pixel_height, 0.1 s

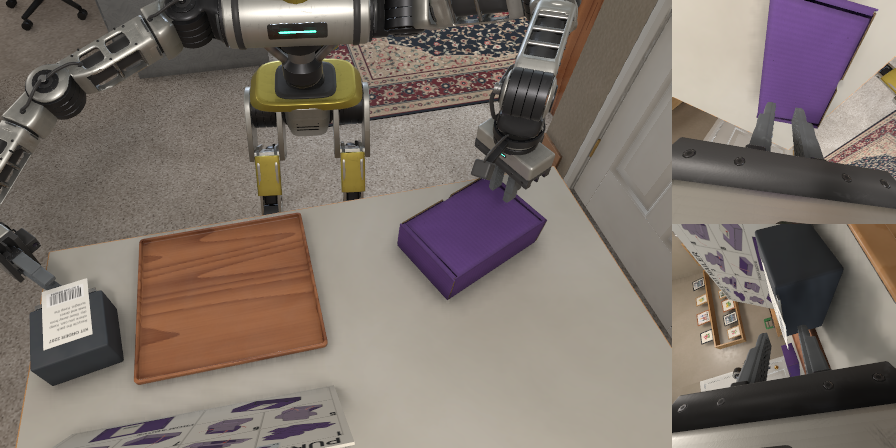R -509 742 430, 83 19 -52, -16 98 10, 34. L 269 627 538, 11 99 7, -54 0 84, 22. Base. Camera 822, -1 80 60, 100 2 0

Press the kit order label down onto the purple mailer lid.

R052284081500501500500 L502187196 B500500500
